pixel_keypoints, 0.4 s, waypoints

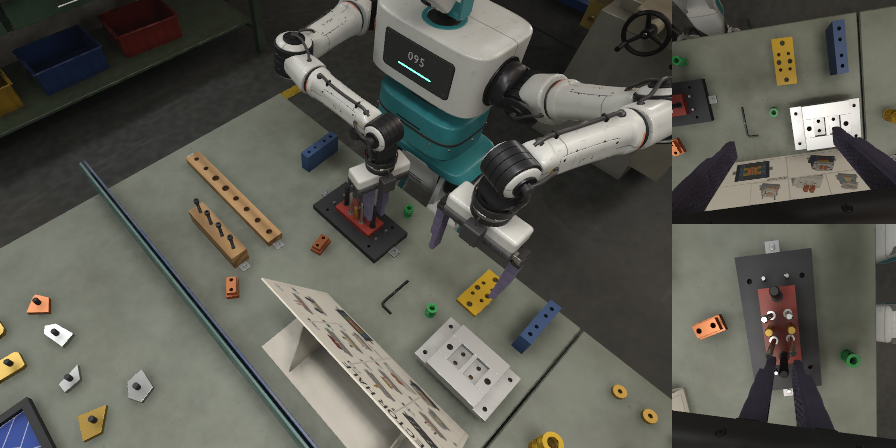R 92 -29 1111, -1 58 81, 89 -37 27, 22. L 234 75 833, -1 58 82, 67 61 -42, 128. Base. Camera 983, 1 -58 -82

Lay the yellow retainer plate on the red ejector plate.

R541401455529459459544450459 L645504500 B500500500
